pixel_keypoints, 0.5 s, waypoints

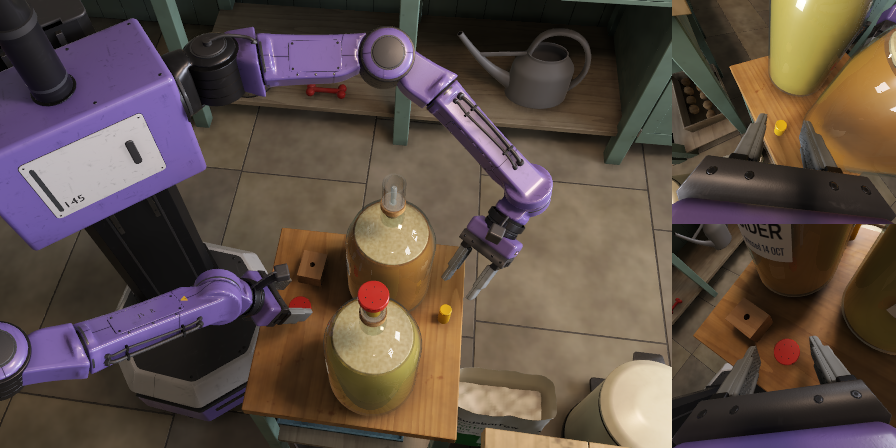R -83 146 1216, 55 11 83, 53 71 -46, 69. L 231 110 1153, -49 81 33, -71 -59 39, 47. Base. Camera 1172, -4 -51 -86

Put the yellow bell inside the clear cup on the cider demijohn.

R416608500 L655530510604585513630621512
